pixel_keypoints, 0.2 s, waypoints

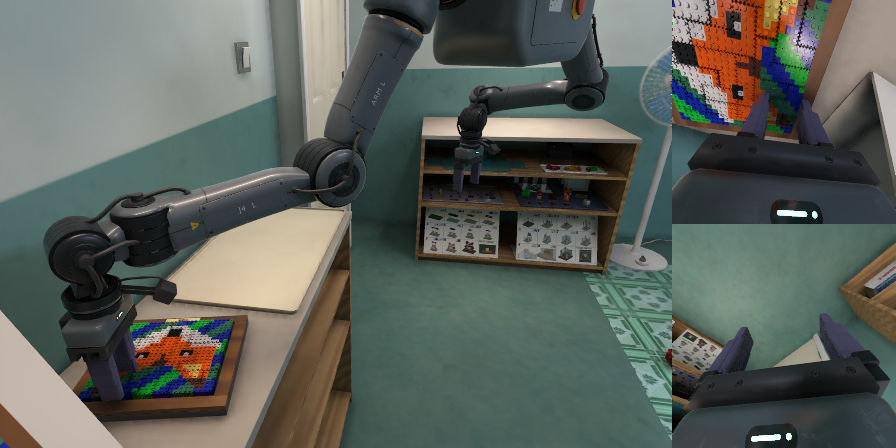R 430 -134 1391, 3 91 41, -72 30 -62, 94. L -312 221 605, 2 91 41, 4 40 -91, 41. Base. Camera 481, -2 -91 -40

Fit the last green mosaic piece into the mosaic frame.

R632385500 L263624500272758488294700511 B500500500
